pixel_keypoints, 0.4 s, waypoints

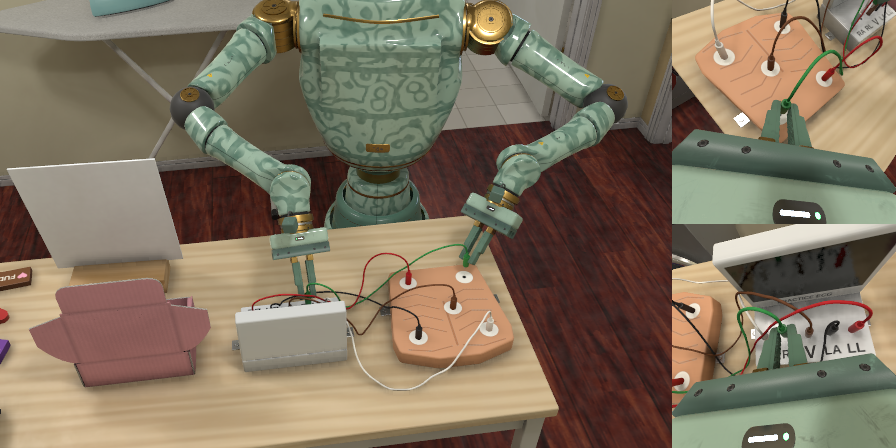R -57 134 1349, 16 99 -3, -98 15 -14, 11. L 275 67 1425, -47 88 6, -74 -43 52, 11. Base. Camera 1080, -2 -75 -66

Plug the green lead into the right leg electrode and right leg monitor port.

R461521507475609506466612507 L658478507626550504634557508 B500500500
